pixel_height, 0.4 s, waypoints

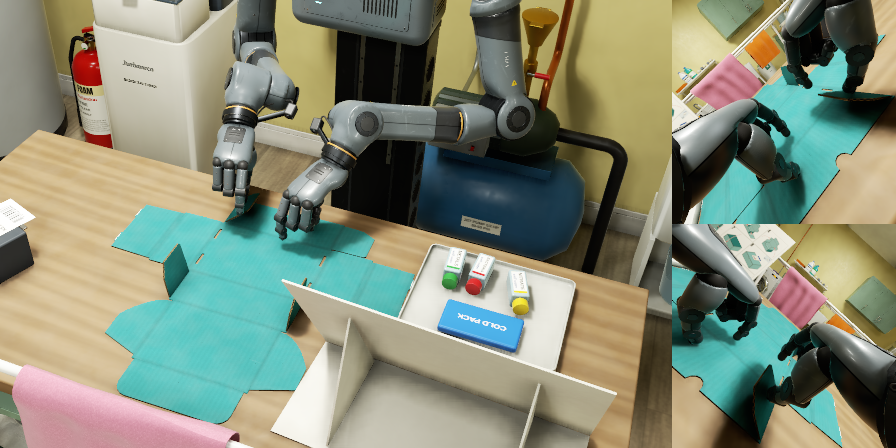R -146 947 1201, -5 94 -33, -13 -33 -93, 28, tips 18 15 124, 26 75 125, 6 44 75, -13 40 67. L -37 975 1158, -13 98 -15, 64 20 75, 27, tips 16 -16 124, 26 -75 125, 6 -44 75, -13 -40 67. Base. Camera 1001, 2 64 77, 100 -3 0

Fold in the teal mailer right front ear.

R235181098505495500498t499503499i500500500m500500501r500500500 L296234014499499501496t505496500i500500500m500500500r500500500 B500500500
